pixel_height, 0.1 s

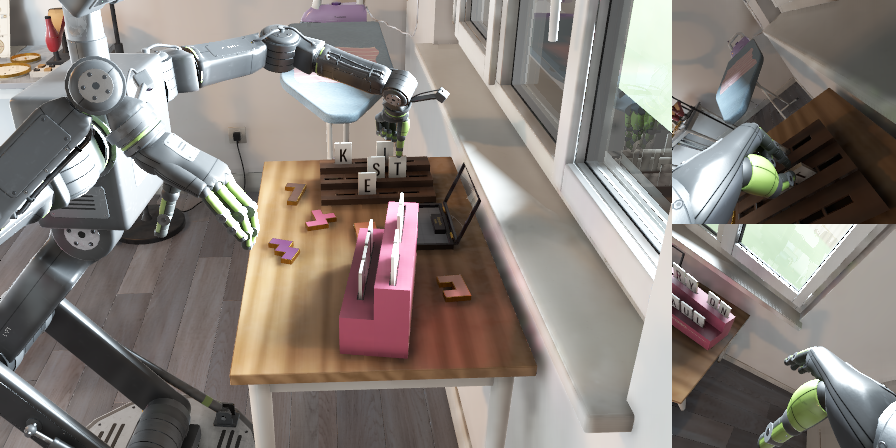R -177 447 808, 0 100 0, 100 0 -10, 96, tips 15 -12 123, 21 106 124, 4 106 125, -13 107 122, -28 104 102. L 142 702 1668, 0 100 1, 5 1 -100, 0, tips 15 -35 125, 16 -56 126, 6 -44 74, -9 -40 66, -22 -39 59. Base. Camera 812, -1 48 88, 100 2 0

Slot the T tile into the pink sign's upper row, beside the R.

R205229365 L397155094500500500500t500495500i501505499m500500500r500500499l500500499 B500500500
